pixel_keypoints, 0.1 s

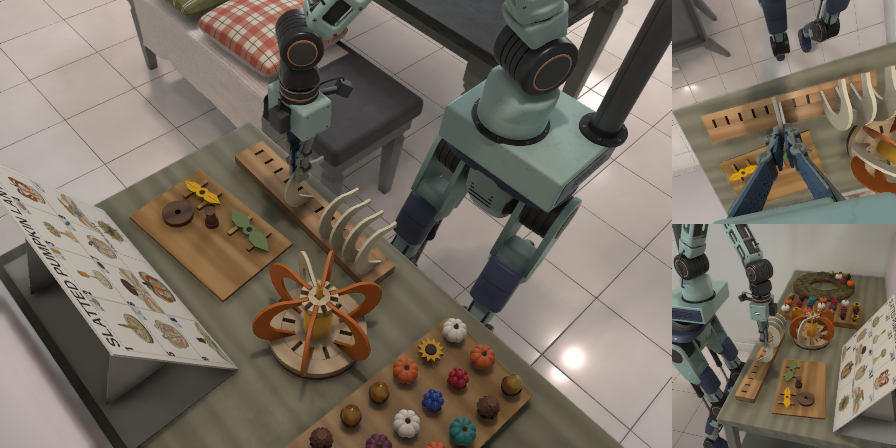R -68 -100 1098, -5 61 79, 66 62 -44, 4. Base. Camera 939, 6 -61 -79

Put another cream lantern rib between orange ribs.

R462326476459397477465407479 B500500500
